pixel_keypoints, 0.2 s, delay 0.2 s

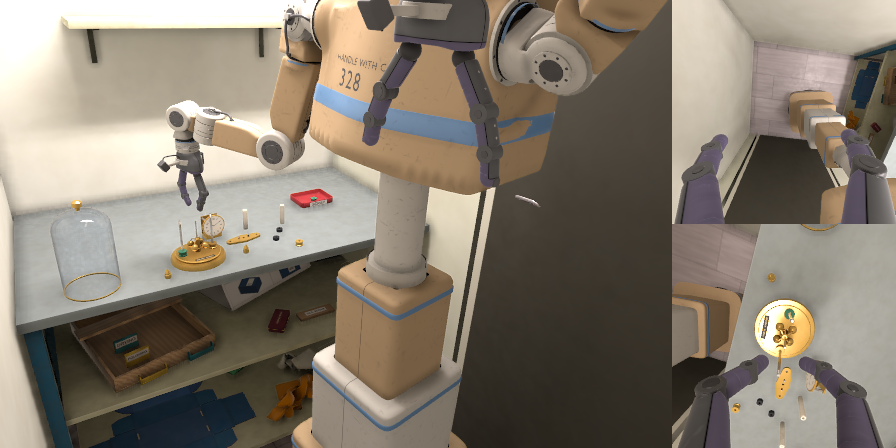R -381 -56 1349, -2 90 44, -74 -31 59, 34, tips 0 -26 146, 0 25 146. L 85 -71 483, -3 90 43, -64 -35 68, 126, tips 0 75 146, 0 -74 147. Base. Camera 1507, 4 -90 -43

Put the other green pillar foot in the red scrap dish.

R331423474351484493338477486t500500500i500500500 L602187500 B500500500
